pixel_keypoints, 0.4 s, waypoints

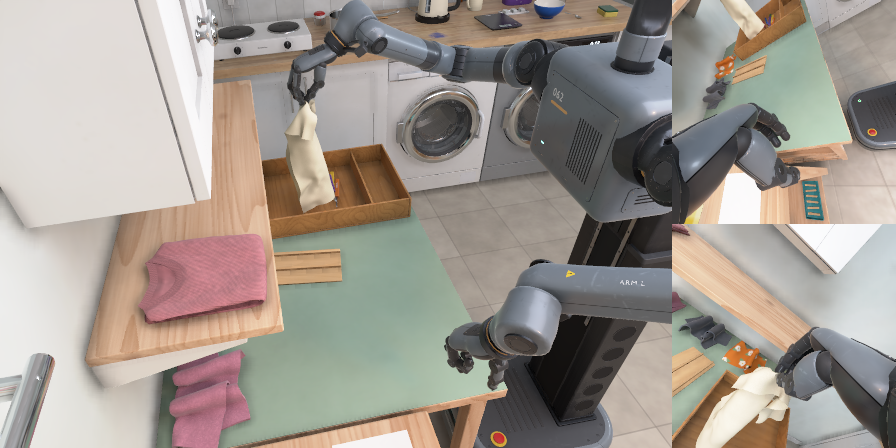R -76 -313 1176, -15 79 60, -97 -1 -23, 0, tips 17 45 121, 24 57 124, 6 56 124, -13 53 121. L 249 258 822, 17 85 49, 56 33 -76, 43, tips 17 -17 124, 26 -77 125, 6 -76 125, -13 -40 67. Base. Camera 1699, -5 -77 -64

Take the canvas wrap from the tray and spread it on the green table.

R476237491475311491467309491t503516492i499487495m500496498r500500500 L639641500654733502628704498t500500500i500500500m500500500r500500500 B500500500
